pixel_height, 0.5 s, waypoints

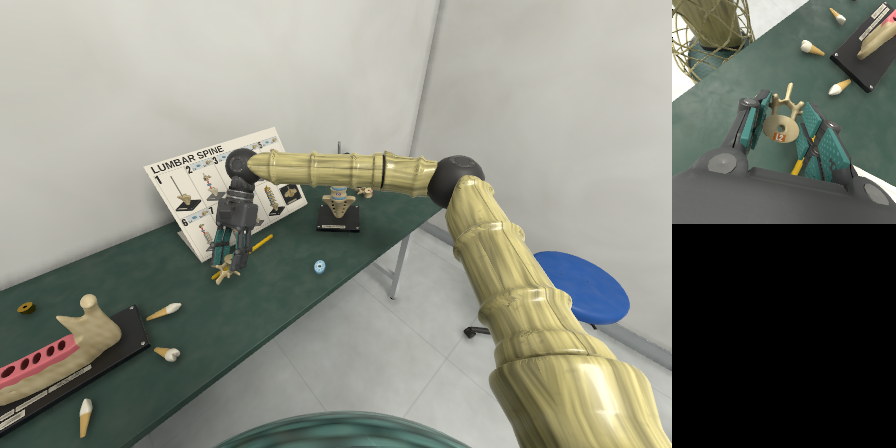R -264 472 422, -20 80 -56, -94 0 33, 43. Base. Head -6 40. Camera 581, 0 65 76, 100 0 0

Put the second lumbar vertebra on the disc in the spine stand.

R207192299500565500490 B500500500
